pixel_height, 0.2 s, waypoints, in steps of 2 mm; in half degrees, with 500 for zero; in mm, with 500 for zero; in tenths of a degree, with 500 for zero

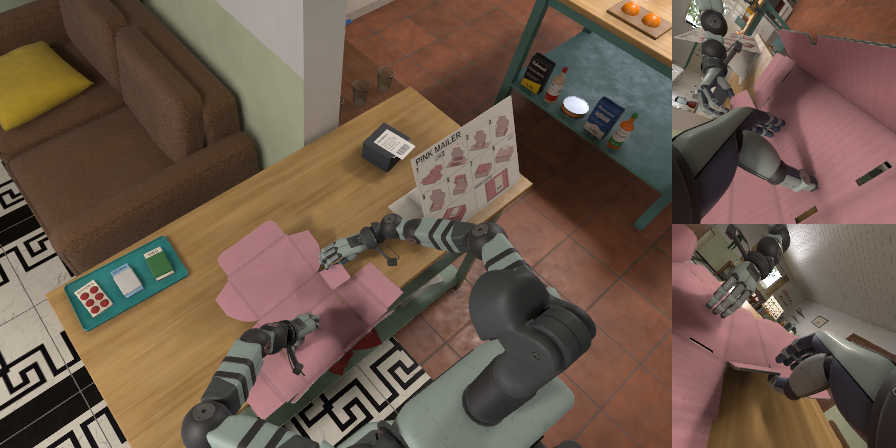R 45 1246 685, -53 82 -20, -76 -57 -31, 20, tips 13 28 102, 18 57 104, 3 65 104, -10 66 102. L -23 1287 488, 1 100 2, -67 3 -75, 81, tips 13 7 104, 18 -86 105, 4 -87 105, -10 -87 102. Base. Camera 2120, 4 83 55, 100 -5 0

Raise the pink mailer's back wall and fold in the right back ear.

R332272441515472472518t499481503i500505501m500497501r500496500 L304341411496500502486t501496501i500501500m501511502r500500500 B500500500
